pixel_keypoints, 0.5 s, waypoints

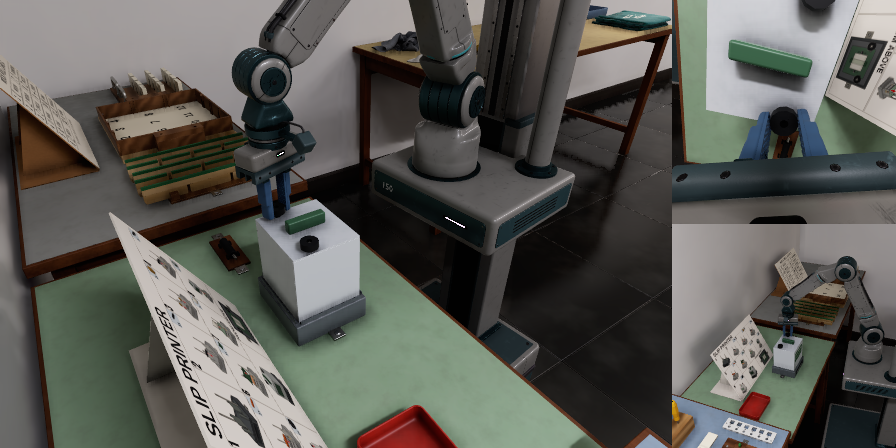R -103 -29 803, 2 84 55, -64 44 -64, 28. Base. Camera 610, -2 -83 -55

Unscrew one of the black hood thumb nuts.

R433376499437469490441477509 B500500500
